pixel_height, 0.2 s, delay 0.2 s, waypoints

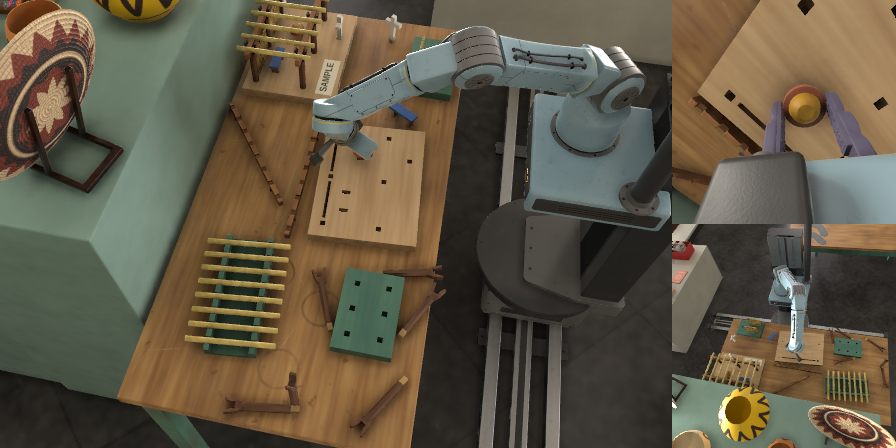R 40 1231 993, 27 91 32, 76 1 -65, 40. Base. Camera 1294, 0 85 53, 100 0 0

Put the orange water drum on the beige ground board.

R353145055500500500491
